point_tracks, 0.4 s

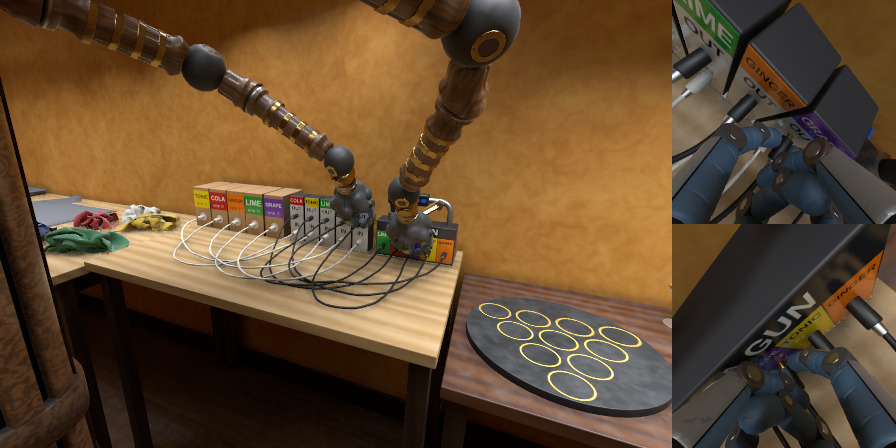R 241 82 1075, 24 58 78, -31 80 -51, 0, tips 0 21 145, 15 4 178, 0 -25 104, -14 3 178. L 74 -3 1122, 23 58 78, 30 -81 51, 0, tips 0 -24 144, 14 -3 177, 0 25 101, -16 -4 178. Base. Camera 429, 1 -96 -29
0: (407.8, 227.0, 0.982)
1: (411.3, 246.0, 1.081)
2: (410.1, 251.3, 1.070)
3: (0.000, 0.021, 0.145)
4: (0.015, 0.004, 0.178)
5: (0.000, -0.025, 0.104)
6: (-0.014, 0.003, 0.178)
10: (350.1, 199.2, 1.028)
11: (358.0, 219.6, 1.127)
12: (356.4, 224.4, 1.117)
13: (0.000, -0.024, 0.144)
14: (0.014, -0.003, 0.177)
15: (0.000, 0.025, 0.101)
16: (-0.016, -0.004, 0.178)
base: (0.000, 0.000, 0.000)

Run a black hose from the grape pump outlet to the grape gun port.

0: (408.2, 227.0, 0.985)
1: (411.7, 245.7, 1.084)
2: (410.5, 251.0, 1.074)
3: (0.000, 0.026, 0.141)
4: (-0.003, 0.000, 0.166)
5: (0.000, -0.025, 0.112)
6: (0.005, -0.001, 0.167)
10: (350.0, 198.9, 1.029)
11: (357.8, 219.3, 1.129)
12: (356.3, 224.1, 1.118)
13: (0.000, -0.030, 0.131)
14: (0.027, -0.003, 0.176)
15: (0.000, 0.025, 0.111)
16: (-0.027, -0.004, 0.178)
